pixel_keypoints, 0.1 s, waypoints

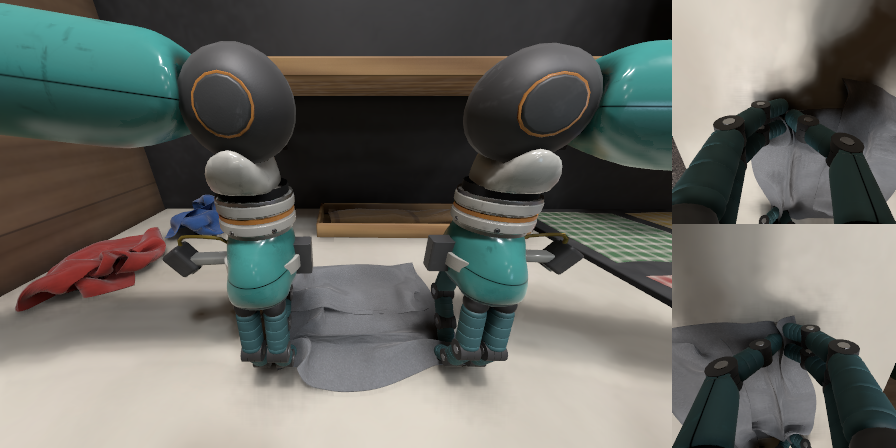R 129 133 253, 0 91 41, 0 41 -91, 0, tips 0 -10 146, 12 6 147, -12 6 147. L -63 135 250, 0 91 41, -1 -41 91, 0, tips 0 10 146, 12 -4 148, -12 -4 147. Base. Head 0 25. Camera 246, 0 -91 -42

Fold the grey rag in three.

R640543508609664512618693496t500529483i500479489m500478489 L428547511445670506441694507t500472483i500523487m500519490 B500500500 E500503
